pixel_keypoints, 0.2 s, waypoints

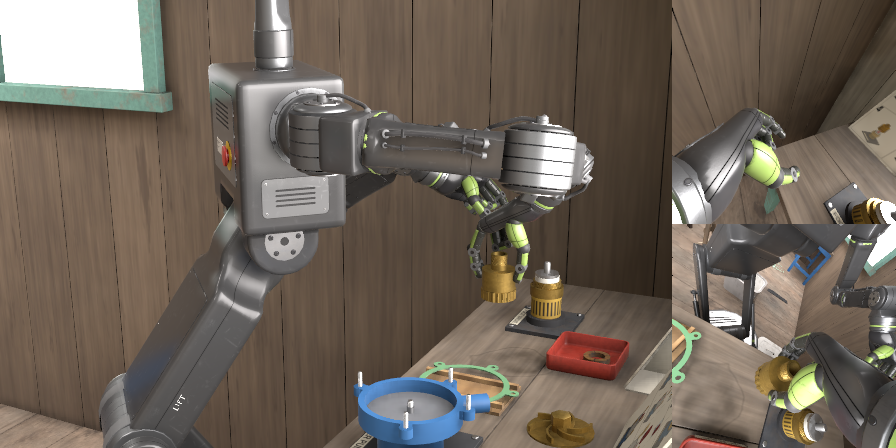R 274 80 1603, 3 96 28, -82 -14 55, 49, tips 15 15 124, 24 79 126, 6 79 125, -10 42 57, -22 41 51. L 319 -17 1861, 60 77 -22, -60 24 -76, 32, tips 15 -14 124, 15 -80 125, 6 -44 74, -10 -40 66, -22 -39 60. Base. Camera 641, -2 -96 -27

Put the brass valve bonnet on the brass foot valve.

R682435514696540518665535509t501524495i498487498m500488497r499500499l500500500 L623416500654491499669481502t500500500i500499500m500500500r500500499l500500500 B500500500
